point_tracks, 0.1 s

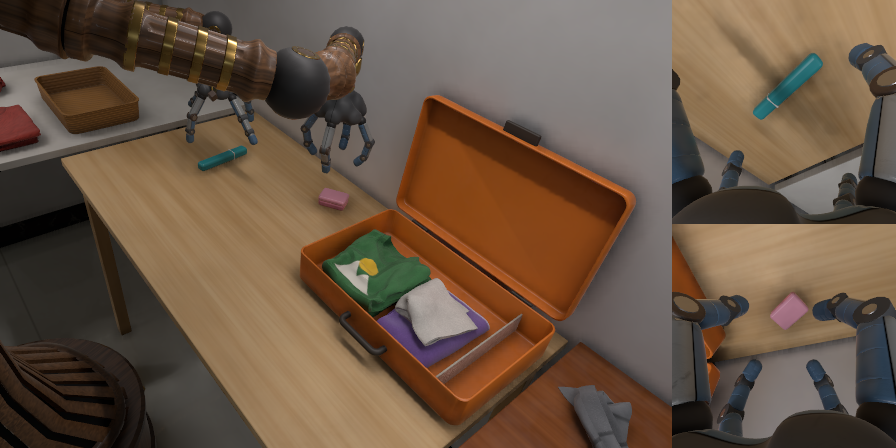R -2 -181 1347, -9 79 61, 33 -55 77, 110, tips 0 -69 179, 59 0 178, 0 61 179, -59 0 178. L -334 -284 1516, -9 79 61, -68 40 -61, 192, tips 0 106 179, 146 0 157, 0 -106 179, -146 0 157. Base. Camera 850, 8 -79 -61
0: (338.8, 110.5, 1.275)
1: (325.8, 164.8, 1.297)
2: (342.3, 142.4, 1.397)
3: (0.000, -0.069, 0.179)
4: (0.059, 0.000, 0.178)
5: (0.000, 0.061, 0.179)
6: (-0.059, 0.000, 0.178)
10: (218.4, 86.5, 1.443)
11: (189.4, 136.3, 1.451)
12: (249.0, 115.8, 1.581)
13: (0.000, 0.106, 0.179)
14: (0.146, 0.000, 0.157)
15: (0.000, -0.106, 0.179)
16: (-0.146, 0.000, 0.157)
base: (0.000, 0.000, 0.000)

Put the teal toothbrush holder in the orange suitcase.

0: (339.8, 118.6, 1.299)
1: (327.3, 171.9, 1.322)
2: (343.6, 149.0, 1.422)
3: (0.000, -0.065, 0.179)
4: (0.065, 0.000, 0.179)
5: (0.000, 0.065, 0.178)
6: (-0.064, 0.000, 0.179)
10: (219.0, 92.2, 1.455)
11: (190.3, 141.6, 1.463)
12: (249.5, 120.6, 1.592)
